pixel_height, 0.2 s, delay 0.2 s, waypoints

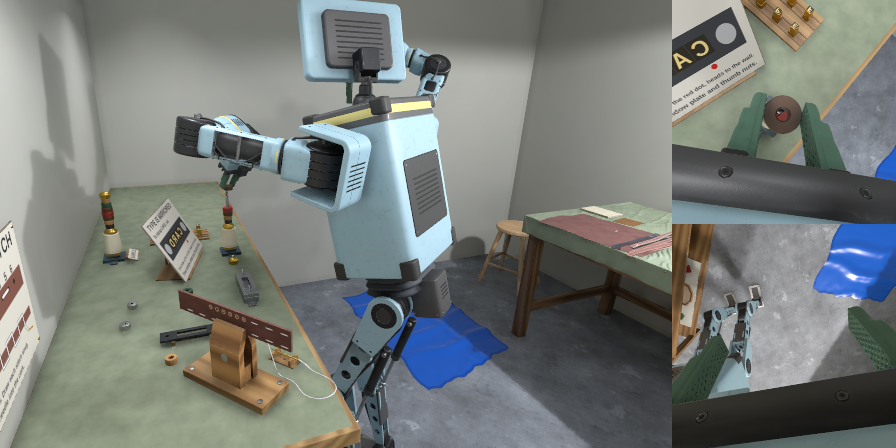R 85 83 1736, 0 100 0, 54 0 84, 110. L -371 363 1448, -45 82 35, 62 1 78, 32. Base. Camera 625, 1 33 94, 100 -2 0

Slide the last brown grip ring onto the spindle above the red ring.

R356099542 L225185252500500500488 B499500500
